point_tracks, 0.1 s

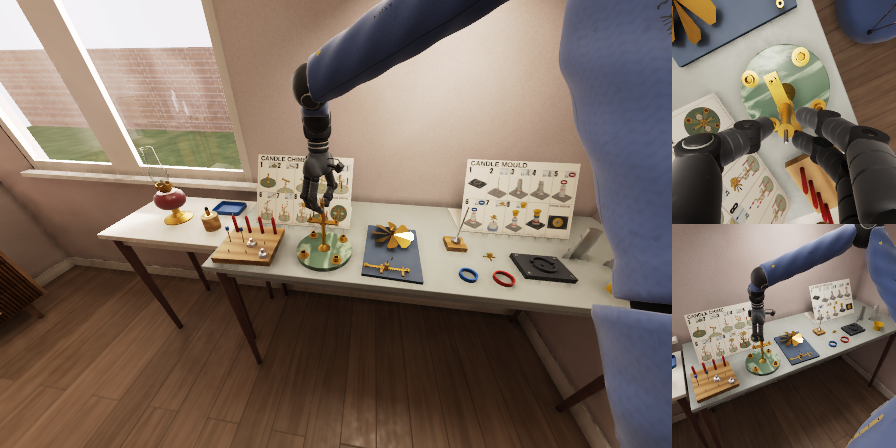R -48 -66 743, 1 82 57, -63 45 -64, 21, tips 0 -23 176, 15 21 178, -15 20 178. Base. Head -7 34. Camera 1374, 0 -82 -57
0: (318.5, 168.4, 0.674)
1: (324.6, 200.8, 0.756)
2: (316.2, 205.7, 0.729)
3: (0.000, -0.023, 0.176)
4: (0.015, 0.021, 0.178)
5: (-0.015, 0.020, 0.178)
base: (0.000, 0.000, 0.000)
head: (-0.125, 0.600)

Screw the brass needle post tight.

0: (317.8, 168.5, 0.672)
1: (321.5, 200.3, 0.757)
2: (318.0, 206.5, 0.724)
5: (-0.015, 0.021, 0.178)
